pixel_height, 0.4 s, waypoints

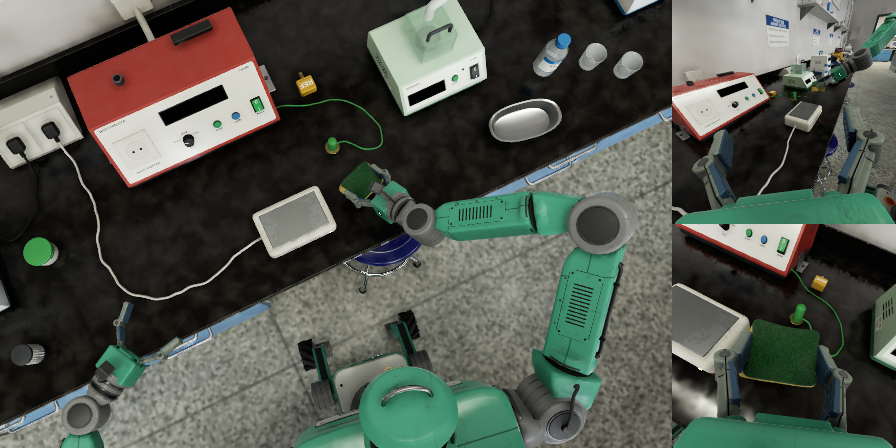R 47 1269 345, -58 57 59, 72 1 70, 72. L -383 1160 25, 54 7 84, 83 -18 -53, 116. Base. Camera 1389, -1 98 19, 100 1 0

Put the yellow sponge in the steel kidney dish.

R400164120499512499499 L154319229500500500500 B500500500
